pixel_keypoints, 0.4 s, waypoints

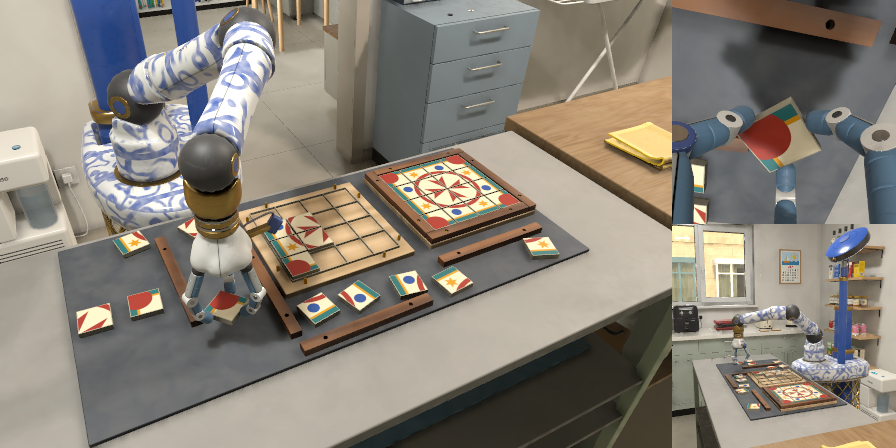R -166 123 845, -2 80 60, 13 60 -79, 51, tips 0 -35 147, 24 14 146, -32 20 147. Base. Camera 680, 1 -79 -61

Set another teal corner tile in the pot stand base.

R428466599436536583429568602t500507499i498499500m507491498 B500500500
